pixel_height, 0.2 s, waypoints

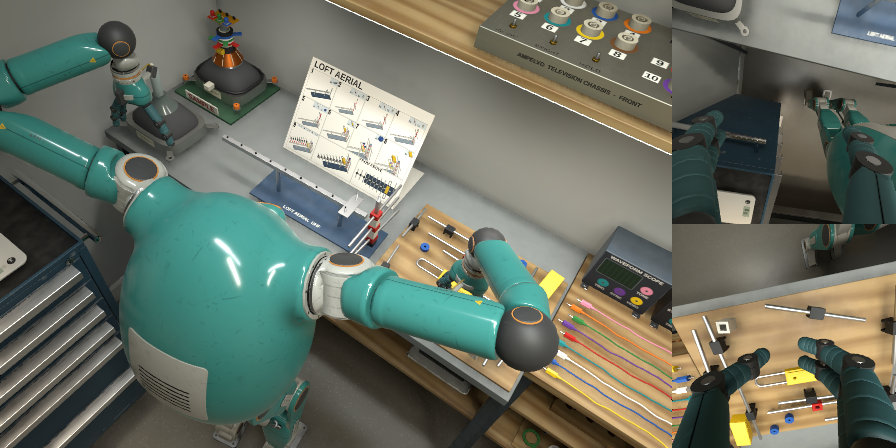R 347 1061 617, -2 100 2, -71 -3 70, 30, tips 0 -24 145, 12 23 147, -12 23 146. L -403 852 935, 0 100 0, 89 0 -46, 126, tips 0 75 145, 12 -74 147, -12 -74 147. Base. Camera 1186, 5 78 62, 100 -6 0

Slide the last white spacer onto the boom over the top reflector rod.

R467319104499503499499t500500500i500500500m500499500 L143128333 B500500500
